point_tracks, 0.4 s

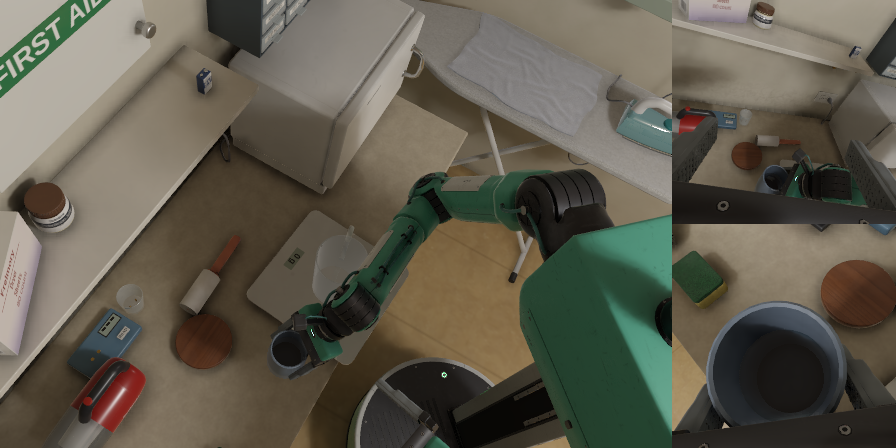R -102 268 1245, -67 54 51, -43 -84 31, 81. L 24 261 793, -68 -49 55, 69 -69 25, 110. Camera 1399, 13 -45 -88
0: (324.1, 327.2, 1.183)
1: (295.7, 376.0, 1.229)
2: (275.7, 331.3, 1.261)
10: (423.1, 488.6, 0.728)
11: (386.3, 384.9, 0.809)
12: (319.0, 460.9, 0.777)

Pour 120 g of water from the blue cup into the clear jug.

0: (340.9, 287.6, 1.153)
1: (306.7, 331.3, 1.209)
2: (287.7, 290.2, 1.223)
10: (423.4, 487.6, 0.728)
11: (386.5, 384.1, 0.810)
12: (319.3, 460.2, 0.778)
